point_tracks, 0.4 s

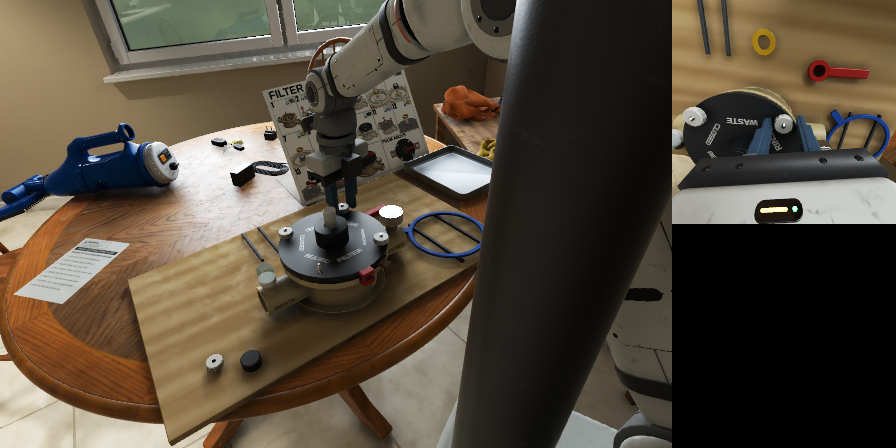R 13 -35 751, 9 82 57, 74 -44 51, 34. Base. Camera 529, -10 -81 -57
0: (336.4, 147.4, 0.682)
1: (331.2, 210.9, 0.737)
2: (351.8, 199.3, 0.765)
base: (0.000, 0.000, 0.000)

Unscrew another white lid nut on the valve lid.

0: (336.4, 147.2, 0.682)
1: (327.8, 204.6, 0.756)
2: (355.5, 205.0, 0.746)
